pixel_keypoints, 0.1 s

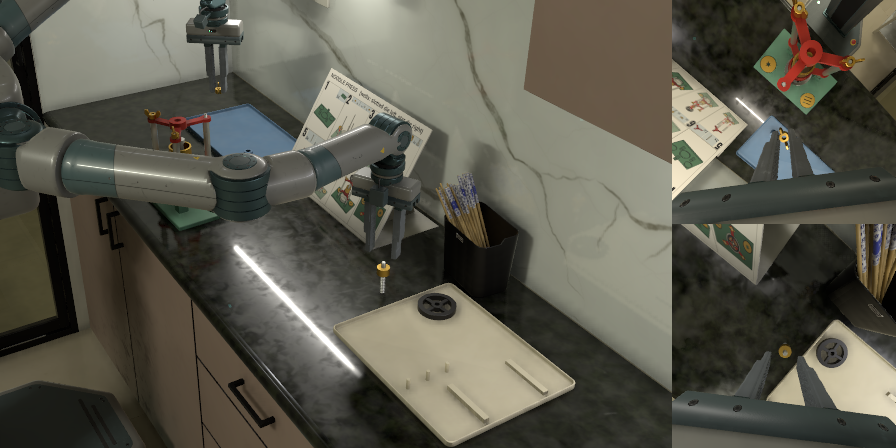R 97 49 1891, -2 85 52, 88 26 -39, 47. L -289 -337 2258, -1 85 53, -99 -6 8, 16. Base. Camera 1140, 1 -85 -52

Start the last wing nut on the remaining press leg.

R548459500 L369217468368289467377289469 B500500500
